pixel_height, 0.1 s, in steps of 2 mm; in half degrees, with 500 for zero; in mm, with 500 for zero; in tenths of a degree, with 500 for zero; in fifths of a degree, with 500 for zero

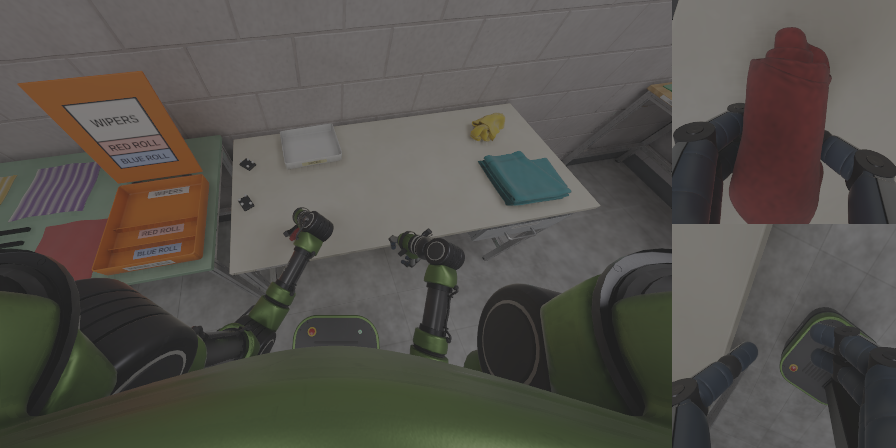R 230 763 286, -2 99 14, 65 12 -75, 43, tips 0 -30 145, 12 29 147, -12 29 147. L -125 794 395, -12 98 16, -60 -20 77, 11, tips 0 14 143, 12 -14 145, -12 -13 145. Base. Head 0 62. Camera 1645, 0 88 47, 100 0 0

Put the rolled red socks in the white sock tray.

R399252441500500500499t500500500i500499500m500499499 L303225439500500500489t500479490i500516494m500517493 B500500500
